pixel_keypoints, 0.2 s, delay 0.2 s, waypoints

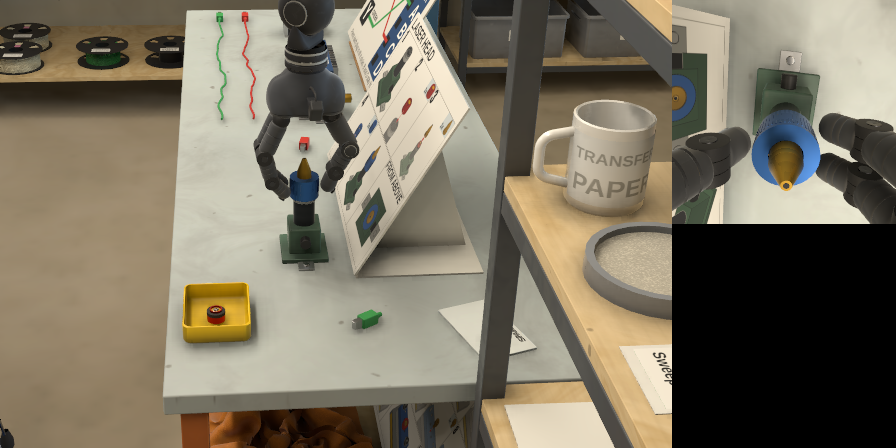R -46 -65 1649, -2 88 48, -99 5 -14, 46, tips 0 -35 177, 15 33 178, -15 33 178. Camera 849, 2 -88 -48

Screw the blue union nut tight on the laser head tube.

R468321500488426507447441493t500500500i500501500m500500500
